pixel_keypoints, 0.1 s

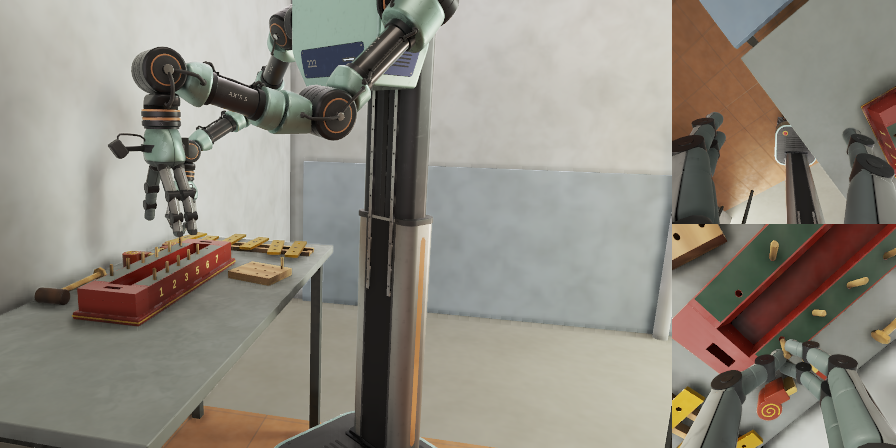R -470 15 1555, -9 99 7, -76 -2 -65, 0, tips 0 -6 144, 12 9 146, -12 1 144. L -280 -8 847, -2 98 20, -64 -17 75, 126, tips 0 75 145, 12 -74 147, -12 -74 147. Base. Camera 1222, 2 -98 -20

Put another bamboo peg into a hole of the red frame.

R348447501349506503340505499t500513493i500483492m500494497 L327381500314481500349502500 B500500500
